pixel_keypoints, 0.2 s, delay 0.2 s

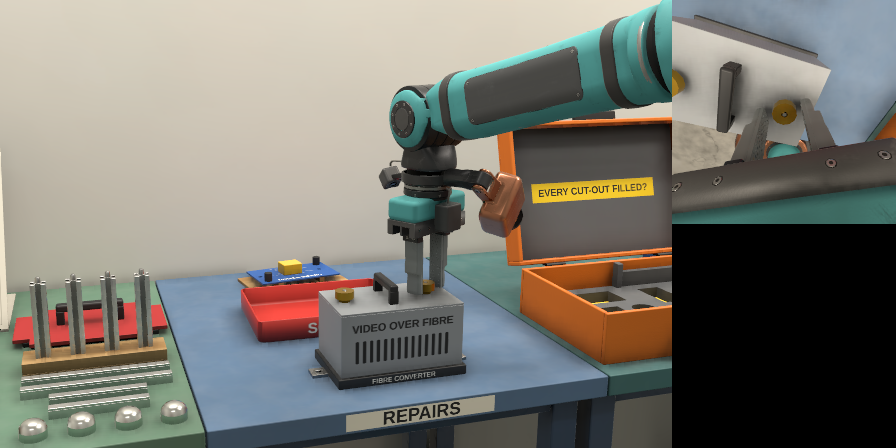R 123 78 1150, 1 97 22, 69 -17 70, 38. Camera 454, 0 -97 -23

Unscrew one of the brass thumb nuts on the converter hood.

R590455500588587510589580491
